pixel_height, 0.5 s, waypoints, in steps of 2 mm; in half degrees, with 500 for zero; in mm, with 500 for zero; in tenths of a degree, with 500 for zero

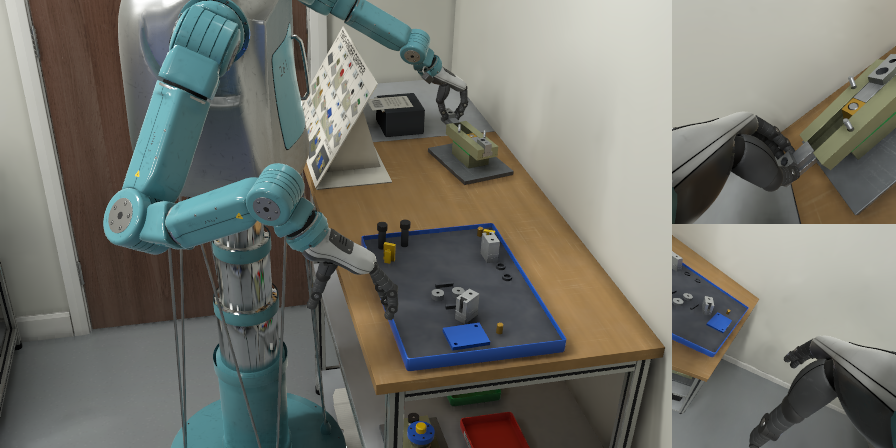R 15 794 1070, 0 100 0, 99 0 -12, 96, tips 15 -12 123, 21 106 124, 4 106 125. L 293 950 2112, -1 100 1, -94 0 -33, 14, tips 15 -33 124, 24 -61 125, 6 -62 126. Base. Camera 1888, 0 52 85, 100 1 0

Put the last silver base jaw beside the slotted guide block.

R350304547 L449115469499493499487t501486496i499506498m500507497 B500500500
